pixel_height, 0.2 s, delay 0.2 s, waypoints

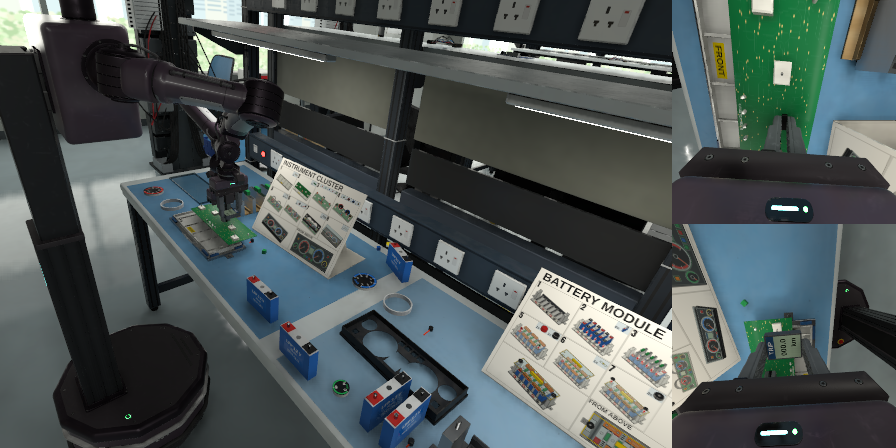R -293 592 1114, 0 100 0, -75 0 -66, 49. L -347 695 1250, 0 100 0, 76 0 65, 7. Base. Camera 764, 4 48 88, 100 -9 0

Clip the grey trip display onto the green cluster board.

R229210171500501500490 L216219059500500501493 B500500500
